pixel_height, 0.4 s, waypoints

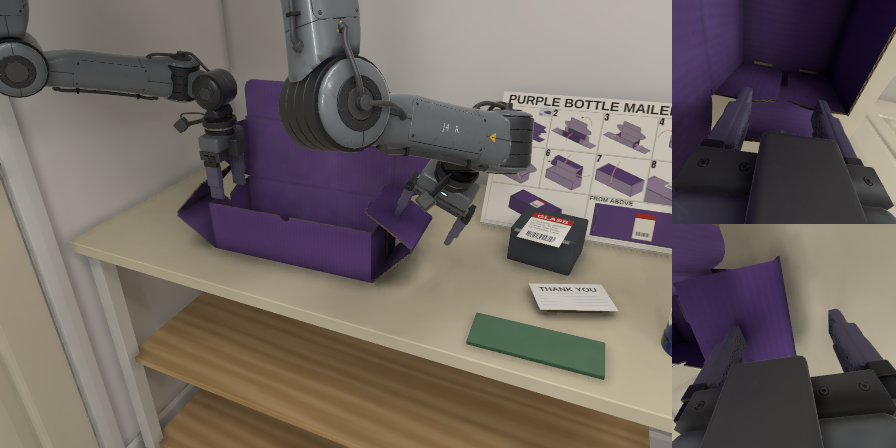R 151 453 841, -25 88 41, 83 41 -38, 94. L -247 450 1026, 0 100 1, -42 1 -91, 68. Base. Camera 567, -2 47 88, 100 3 0

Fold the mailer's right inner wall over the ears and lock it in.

R412221110500500501500 L228188109498500500501 B500500500
